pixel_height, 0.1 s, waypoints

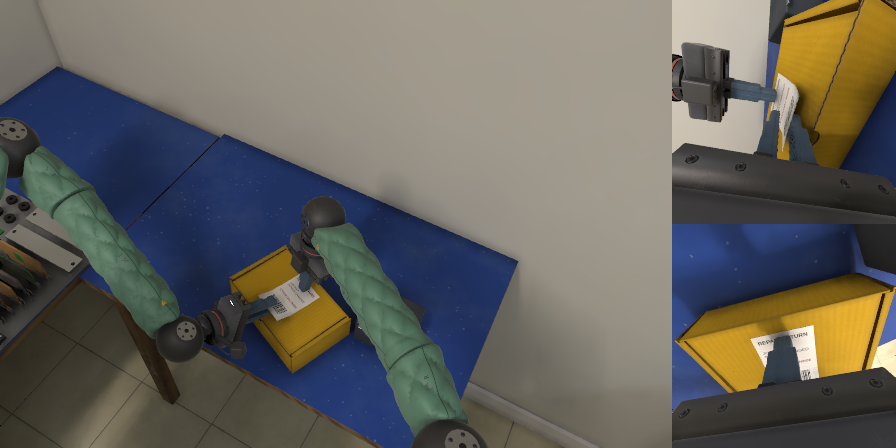R -20 1064 674, -17 98 -13, 60 0 -80, 0. L -95 1059 617, 75 34 57, -27 94 -20, 13. Base. Camera 1154, 4 78 62, 100 -5 0

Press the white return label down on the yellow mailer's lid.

R304285086500499500501 L267305096 B500500500
